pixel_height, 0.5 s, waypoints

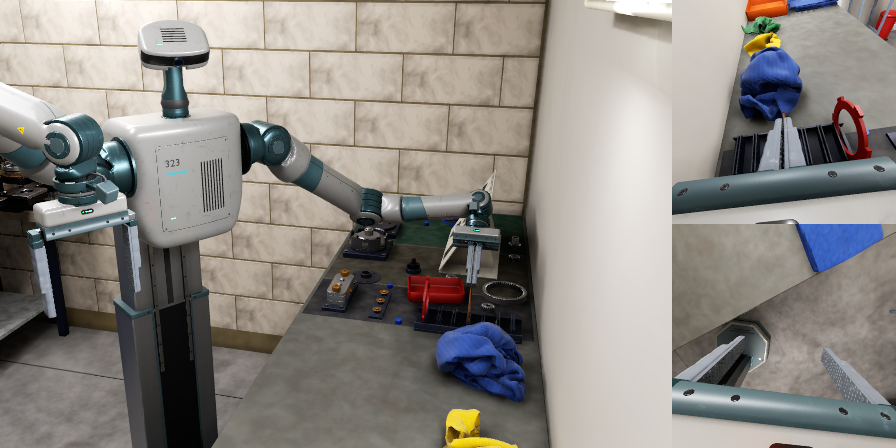R -394 465 933, 0 100 0, -75 0 -66, 128. L 376 738 1578, -20 61 -77, -97 0 25, 3. Base. Camera 880, 0 34 94, 100 -1 0

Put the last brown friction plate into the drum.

R093295415500500500500 L472263194499499501498
